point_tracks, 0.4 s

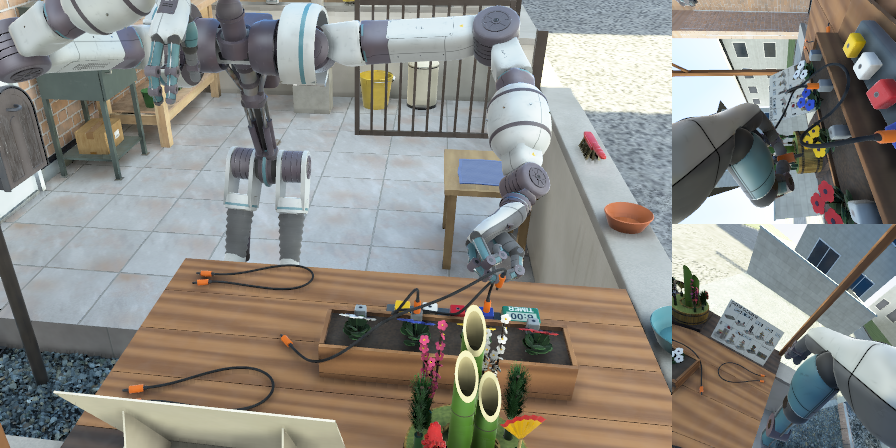R -304 -275 1216, 1 87 49, -19 48 -85, 119, tips 21 -14 152, 30 130 154, 6 130 155. L 332 114 1238, 15 86 -49, 95 2 32, 2, tips 24 -41 133, 27 -69 136, 9 -56 78. Camera 926, -2 -87 -50
0: (171.4, 20.0, 1.157)
1: (193.6, 73.3, 1.275)
2: (165.1, 93.9, 1.156)
3: (0.021, -0.014, 0.152)
4: (0.030, 0.130, 0.154)
5: (0.006, 0.130, 0.155)
10: (485.1, 228.2, 1.296)
11: (505.6, 280.2, 1.241)
12: (496.2, 280.3, 1.234)
13: (0.024, -0.041, 0.133)
14: (0.027, -0.069, 0.136)
15: (0.009, -0.056, 0.078)

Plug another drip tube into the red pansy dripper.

0: (171.4, 20.1, 1.157)
1: (193.7, 73.3, 1.275)
2: (165.2, 94.0, 1.156)
10: (513.6, 253.3, 1.322)
11: (538.9, 299.6, 1.247)
12: (529.8, 300.2, 1.243)
13: (0.026, -0.049, 0.129)
14: (0.029, -0.061, 0.131)
